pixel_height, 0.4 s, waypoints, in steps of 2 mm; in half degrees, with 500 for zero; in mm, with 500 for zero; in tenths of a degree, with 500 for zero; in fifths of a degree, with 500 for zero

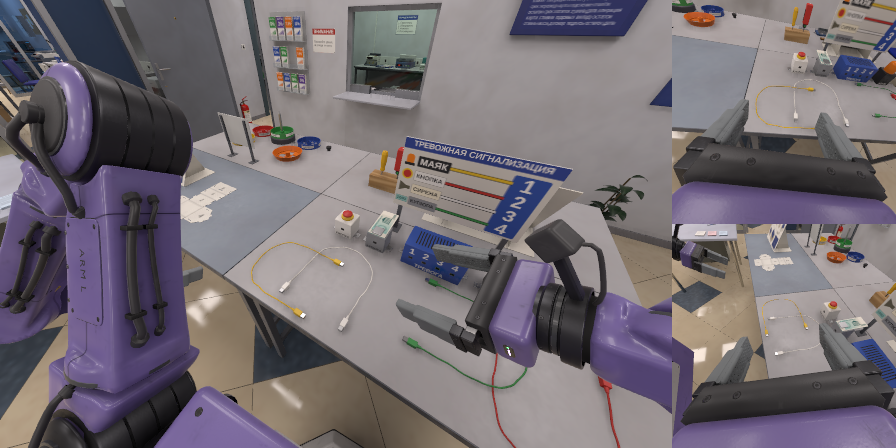R 127 266 183, -59 48 65, 64 -22 74, 94. L -335 388 313, 54 43 73, 80 1 -60, 94. Base. Head 25 41. Camera 1468, 0 66 75, 100 0 0

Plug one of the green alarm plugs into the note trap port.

R427280601500500500500 L182262540500500500500 B573496444
